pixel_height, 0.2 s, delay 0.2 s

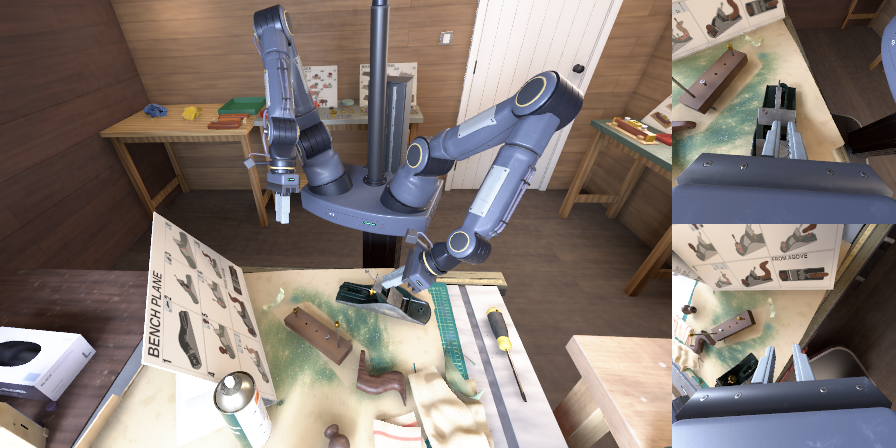R -168 478 684, -8 90 -42, -54 32 78, 24. L 105 587 543, -67 70 24, 34 0 94, 9. Base. Camera 670, -3 59 80, 100 5 0

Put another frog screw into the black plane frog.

R281217192500500500500 L387280081500500500497
